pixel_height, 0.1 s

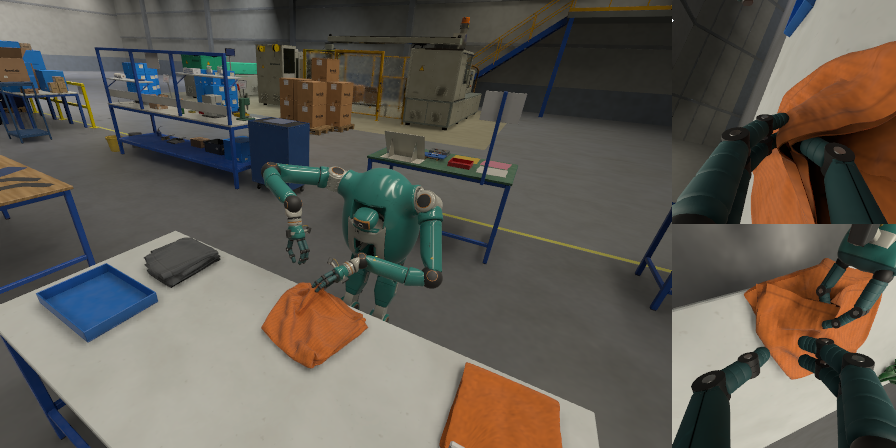R -125 744 1130, 11 93 -34, 74 -31 -60, 31, tips 0 -24 146, 12 23 147, -12 23 146. L -39 821 1048, -80 23 -56, -8 88 47, 0, tips 0 7 146, 12 -3 147, -12 -3 147. Base. Camera 909, 2 45 89, 100 -5 0

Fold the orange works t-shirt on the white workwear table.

R296257168505501502501t500499500i500500500m500501500 L317286104497506496500t500468479i500526484m500525485 B500500500
